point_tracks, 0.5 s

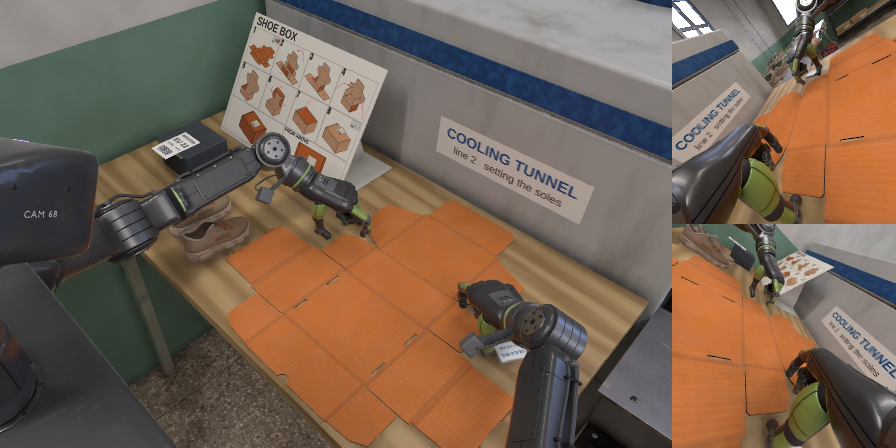R 229 171 928, -8 55 83, -24 -82 52, 42, tips 15 7 119, 15 83 116, 6 44 75, -10 40 67, -21 39 60. L 20 22 1083, 25 76 59, -93 2 36, 41, tips 15 -8 119, 15 -84 116, 6 -44 75, -10 -40 67, -21 -39 60. Base. Camera 770, 0 -74 -67
0: (491.9, 291.7, 0.829)
1: (476.6, 340.1, 0.912)
2: (463.1, 307.0, 0.944)
3: (0.015, 0.007, 0.119)
4: (0.015, 0.083, 0.116)
5: (0.006, 0.044, 0.075)
6: (-0.010, 0.040, 0.067)
7: (-0.021, 0.039, 0.060)
10: (329.4, 185.4, 1.012)
11: (330.8, 234.4, 1.094)
12: (359.6, 233.9, 1.072)
13: (0.015, -0.008, 0.119)
14: (0.015, -0.084, 0.116)
15: (0.006, -0.044, 0.075)
16: (-0.010, -0.040, 0.067)
17: (-0.021, -0.039, 0.060)
base: (0.000, 0.000, 0.000)

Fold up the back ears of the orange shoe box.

0: (489.4, 298.7, 0.839)
1: (474.0, 344.8, 0.924)
2: (461.4, 313.6, 0.954)
3: (0.015, 0.010, 0.114)
4: (0.014, 0.083, 0.115)
5: (0.006, 0.043, 0.075)
6: (-0.010, 0.040, 0.066)
7: (-0.021, 0.038, 0.060)
10: (329.8, 189.7, 1.019)
11: (331.7, 237.9, 1.101)
12: (359.1, 237.5, 1.080)
13: (0.014, -0.011, 0.114)
14: (0.014, -0.083, 0.115)
15: (0.006, -0.043, 0.075)
16: (-0.010, -0.040, 0.066)
17: (-0.021, -0.039, 0.061)
